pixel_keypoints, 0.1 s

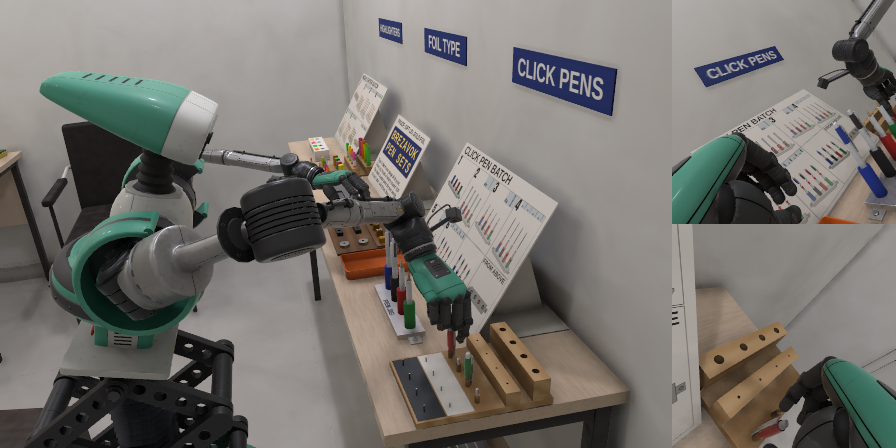R 200 184 987, 10 93 35, 49 26 -84, 21, tips 15 22 124, 15 71 125, 7 44 74, -10 40 66, -21 39 59. L 49 -32 1343, 57 81 -13, -57 51 65, 8, tips 15 -35 125, 21 -58 125, 4 -59 126, -12 -59 122, -28 -61 110. Base. Camera 1446, -8 -91 -40

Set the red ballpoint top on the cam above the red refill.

R611565501606652499620664503t500504500i500496500m500500500r500500500l500500500 L491419500t500500500i500501501m500500500r500500500l500500500 B500500500
